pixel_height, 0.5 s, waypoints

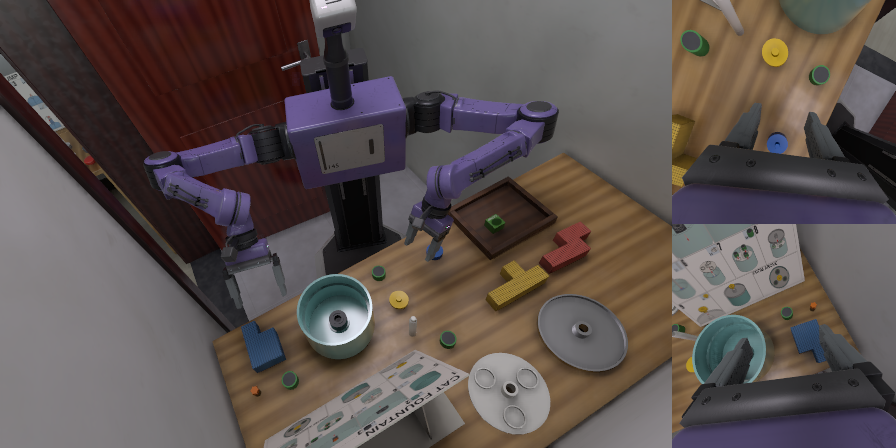R -279 757 389, 15 77 -63, -97 0 -24, 94. L 106 861 553, -27 93 -23, -66 0 75, 62. Base. Camera 983, -11 79 60, 99 14 0

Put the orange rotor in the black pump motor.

R253330174512501502500 L419247123
